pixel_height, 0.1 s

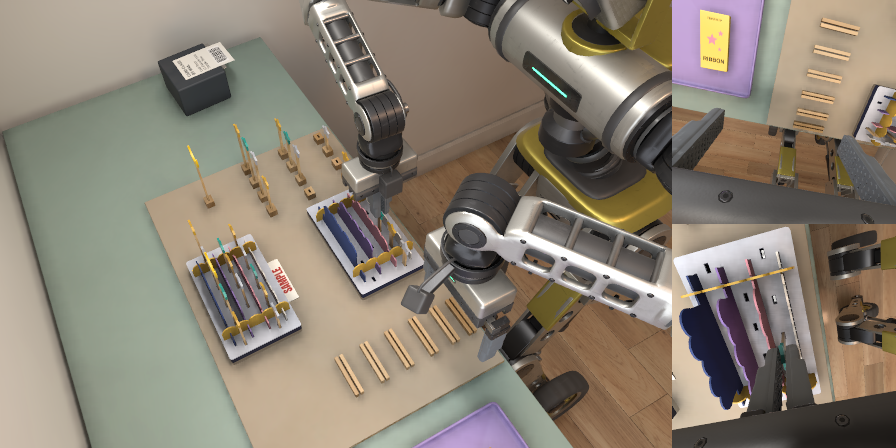R 28 826 646, 0 100 0, 88 0 47, 6. L 116 699 374, 0 100 0, -46 0 89, 110. Base. Camera 920, -4 80 60, 100 6 0

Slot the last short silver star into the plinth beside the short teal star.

R378199111500500500514 L458312221 B500500500
